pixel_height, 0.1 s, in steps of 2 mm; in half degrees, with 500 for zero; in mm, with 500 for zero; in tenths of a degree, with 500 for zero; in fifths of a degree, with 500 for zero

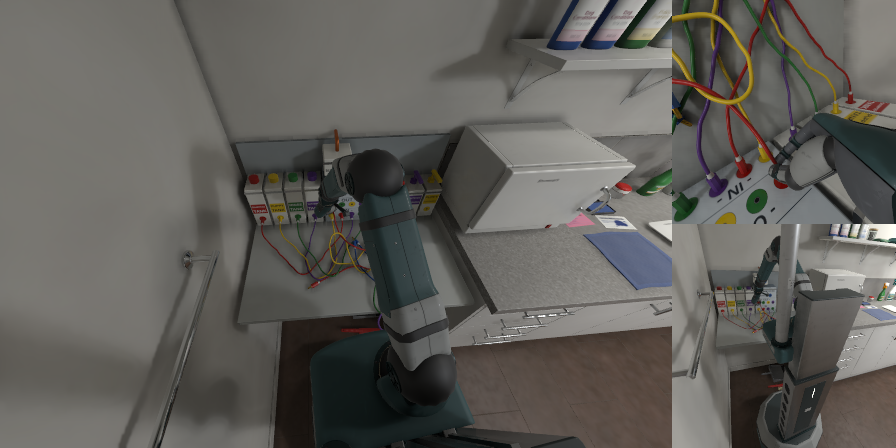R -18 693 676, 42 66 63, -81 58 -7, 0, tips 17 37 124, 17 55 125, 7 45 63. Base. Head -10 49. Camera 1660, 0 76 65, 100 0 0

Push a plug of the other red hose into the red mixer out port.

R331207484503500500501t500515495i502483493m500500500 B500500500 E499500
